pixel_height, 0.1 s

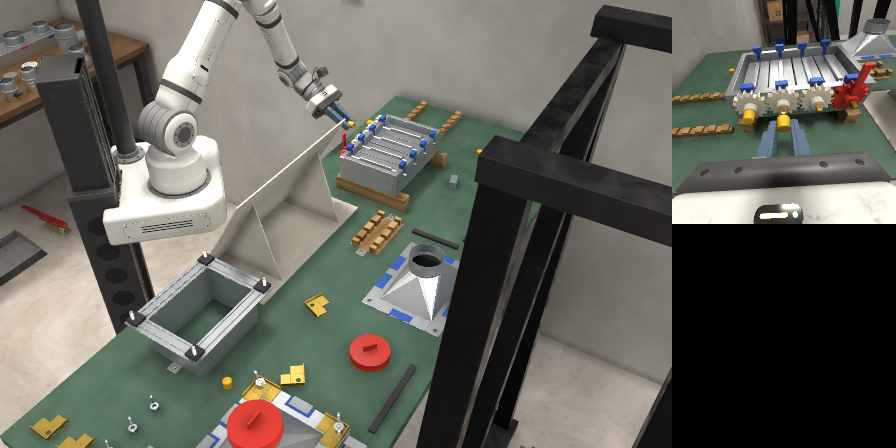R 27 945 1591, 73 49 -47, -54 0 -84, 18. Base. Camera 1051, -1 64 77, 100 1 0

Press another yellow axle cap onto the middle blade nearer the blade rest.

R347122105500500500483
